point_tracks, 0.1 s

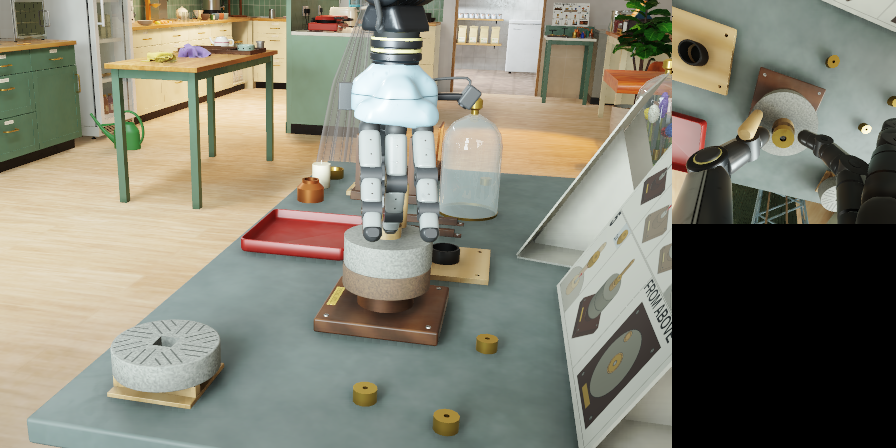R 64 -19 905, -3 95 30, 4 30 -95, 37, tips 0 -32 176, 30 124 158, 0 29 178, -30 124 158. Camera 1190, 2 -95 -30
0: (392.2, 109.2, 0.869)
1: (385.1, 201.1, 0.932)
2: (390.0, 214.1, 0.877)
3: (0.000, -0.032, 0.176)
4: (0.030, 0.124, 0.158)
5: (0.000, 0.029, 0.178)
6: (-0.030, 0.124, 0.158)

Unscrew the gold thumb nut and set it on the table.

0: (392.5, 109.4, 0.870)
1: (395.5, 202.1, 0.930)
2: (380.7, 213.4, 0.880)
3: (0.000, -0.031, 0.176)
4: (0.030, 0.125, 0.157)
6: (-0.030, 0.125, 0.157)
